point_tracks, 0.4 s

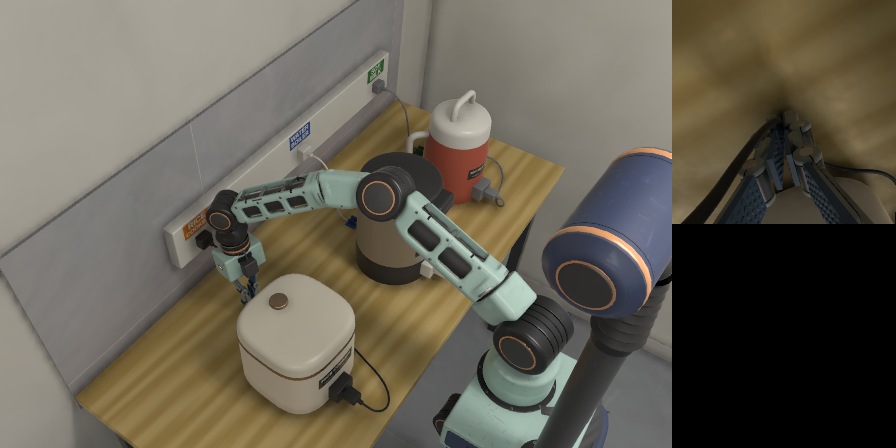R -193 186 1539, 12 76 64, 77 -48 42, 3. Base. Camera 1273, 1 -69 -73
0: (241.1, 265.8, 1.463)
1: (247.9, 305.6, 1.534)
2: (256.0, 300.4, 1.544)
base: (0.000, 0.000, 0.000)

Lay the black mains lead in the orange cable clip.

0: (238.6, 261.2, 1.456)
1: (239.2, 305.2, 1.519)
2: (257.1, 294.1, 1.542)
